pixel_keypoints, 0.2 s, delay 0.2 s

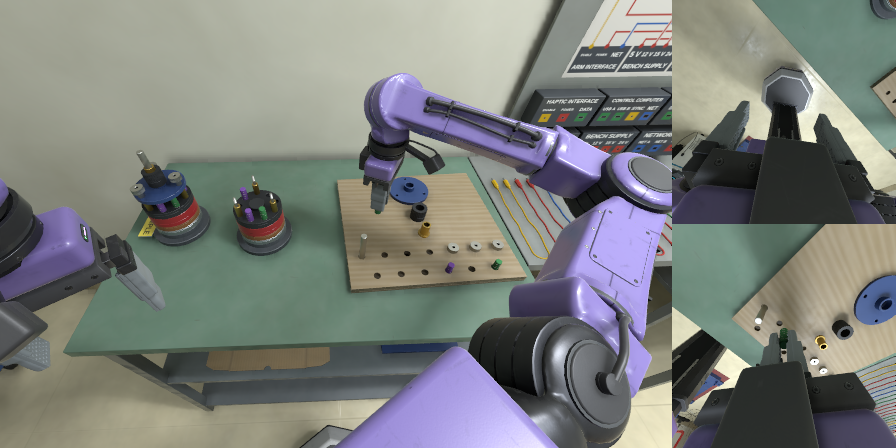R 91 -48 611, 1 67 74, 42 -68 60, 13. L -239 98 294, 0 66 75, 82 -42 37, 94. Base. Head -34 49. Camera 592, 0 -66 -75

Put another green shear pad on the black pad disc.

R489355503488438507494427500 L158539500322601500195694500 B500500500
